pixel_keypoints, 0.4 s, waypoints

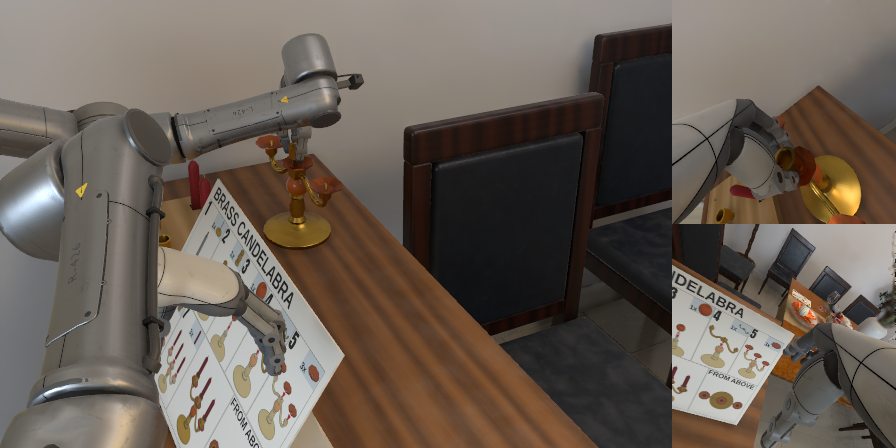R -128 133 758, -2 85 53, 97 -12 22, 104, tips 9 -10 133, 25 112 135, 7 113 135, -11 113 131. L -74 -137 1400, -2 85 53, 38 50 -78, 27, tips 15 -27 134, 25 -70 135, 7 -70 135, -11 -44 70. Base. Camera 806, 2 -85 -53

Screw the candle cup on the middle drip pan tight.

R361549500308711500432682500 L459296501456392505462381497t500489498i500504499m500503499r500500496 B500500500
